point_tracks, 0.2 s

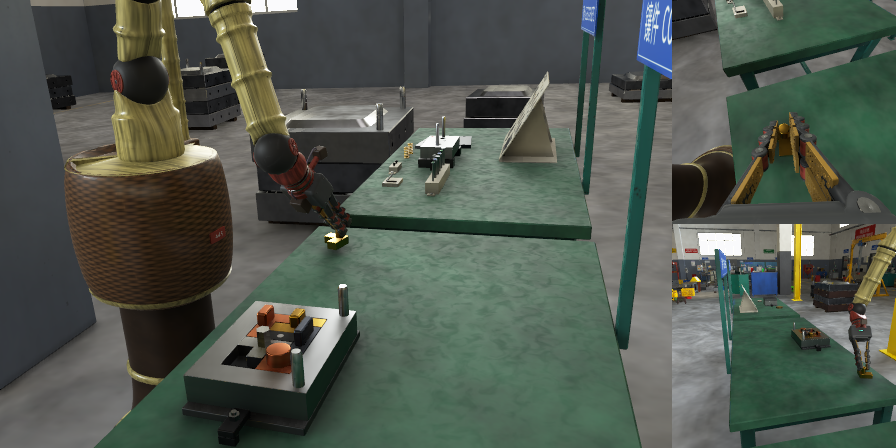R 4 -2 1347, 43 48 76, 82 15 -56, 18. Camera 501, -5 -94 -33
0: (312.4, 194.8, 1.255)
1: (330.0, 221.1, 1.357)
2: (343.5, 223.5, 1.336)

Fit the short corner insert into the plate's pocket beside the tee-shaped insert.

0: (311.5, 184.5, 1.248)
1: (332.4, 212.1, 1.345)
2: (339.8, 213.4, 1.334)
